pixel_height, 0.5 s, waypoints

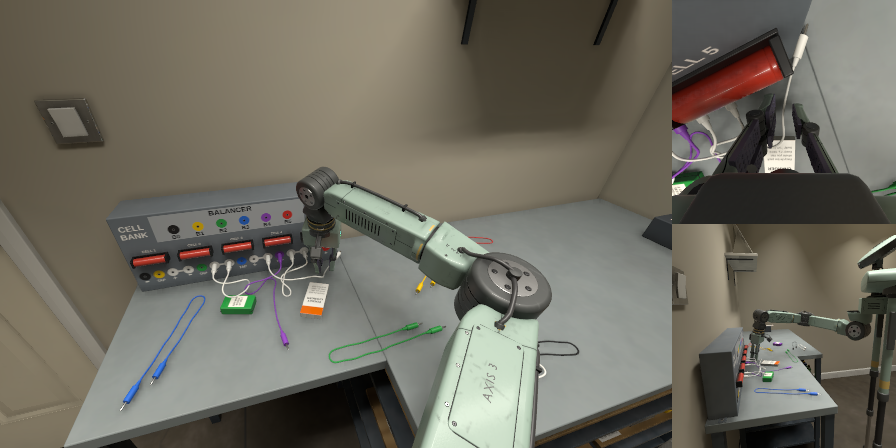R -28 479 573, 3 98 20, 99 0 -15, 22. Base. Camera 519, 0 53 85, 100 0 0

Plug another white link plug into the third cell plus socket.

R324267024500500500478
